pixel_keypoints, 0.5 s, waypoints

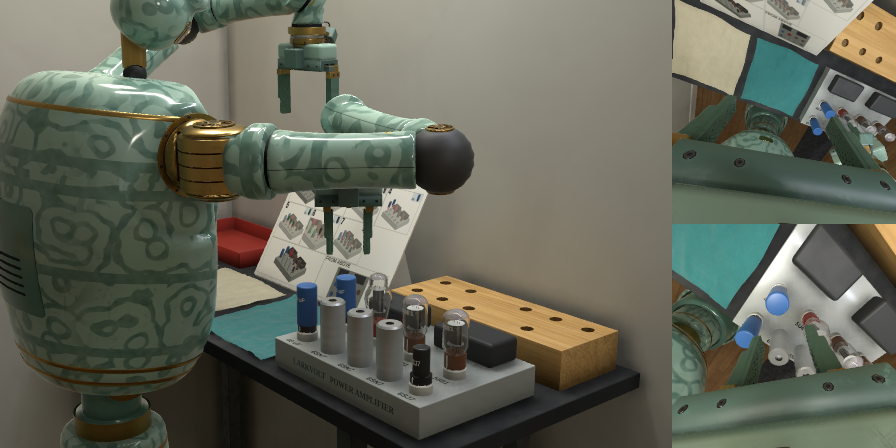R 21 38 1576, 0 97 24, 100 -1 1, 50. L -52 -214 1754, 1 97 24, 73 16 -66, 110. Base. Camera 624, 0 -97 -24

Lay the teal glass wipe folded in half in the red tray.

R473438572457540559490532582 L470231500
